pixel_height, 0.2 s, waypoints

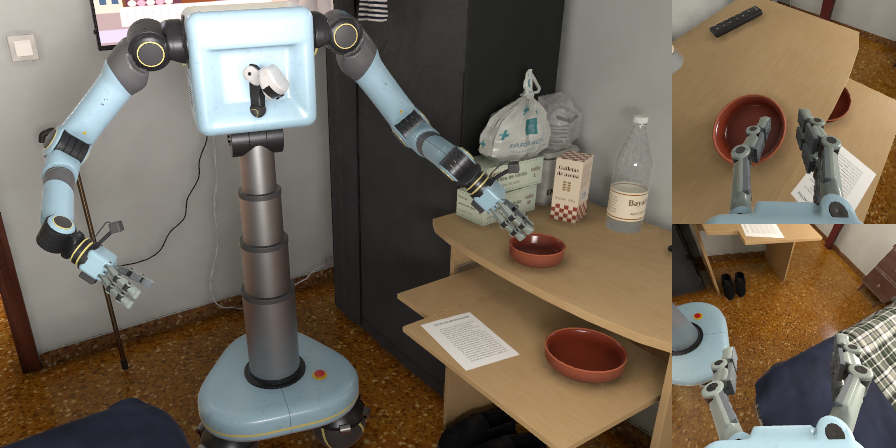R -449 678 1214, 79 59 -13, 3 -25 -97, 104. L 441 621 1375, 71 64 -29, -43 7 -90, 34. Camera 876, -1 40 92, 100 3 0

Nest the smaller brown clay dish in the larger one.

R145298184 L525233241
